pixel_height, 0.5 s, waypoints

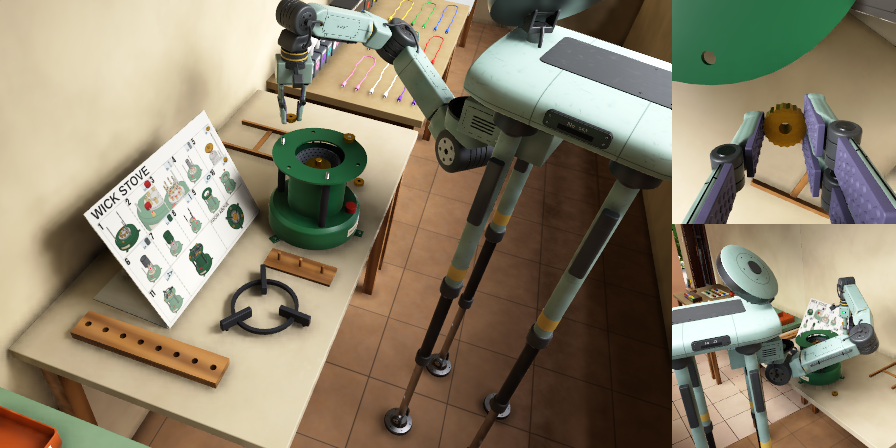R -41 716 1190, 0 100 -1, -98 0 -19, 27. Base. Camera 959, 7 67 74, 99 -10 0

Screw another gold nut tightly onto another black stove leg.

R278114274500436500473 B500500500
